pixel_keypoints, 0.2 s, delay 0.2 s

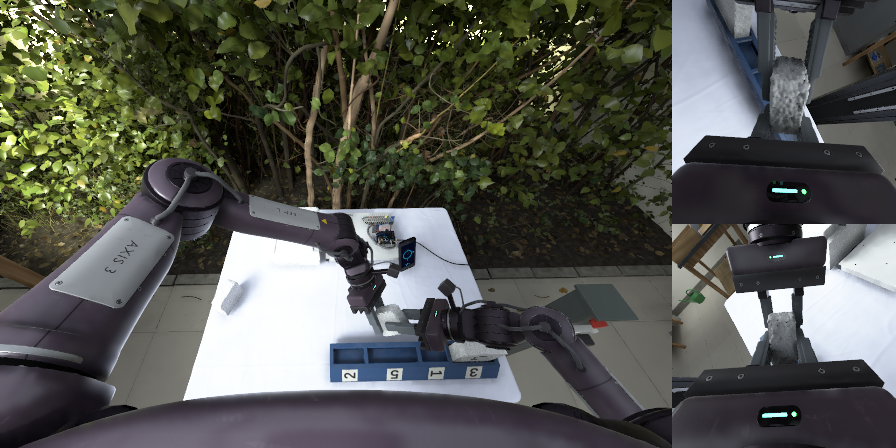R 140 232 591, -78 18 61, 50 -40 76, 31. L 113 249 618, 39 90 22, -50 41 -76, 31. Base. Camera 805, 0 -62 -78

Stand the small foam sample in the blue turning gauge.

R608647500553651504560632495 L527586498539660490548632509 B500500500
